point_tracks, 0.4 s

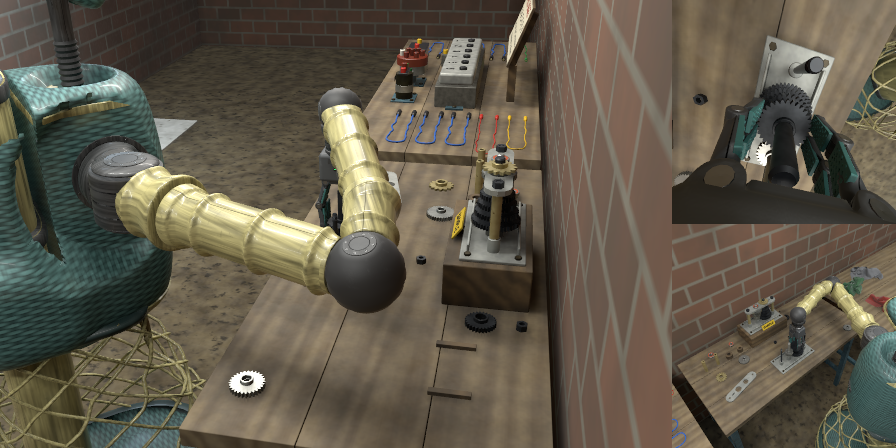R 14 -14 1546, 3 90 44, -97 -8 22, 61. Base. Camera 784, -3 -90 -44
0: (340.4, 162.4, 1.493)
1: (360.8, 217.9, 1.537)
2: (322.9, 214.9, 1.555)
base: (0.000, 0.000, 0.000)

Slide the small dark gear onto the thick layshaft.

0: (340.4, 162.3, 1.494)
1: (363.9, 218.0, 1.536)
2: (319.8, 214.5, 1.557)
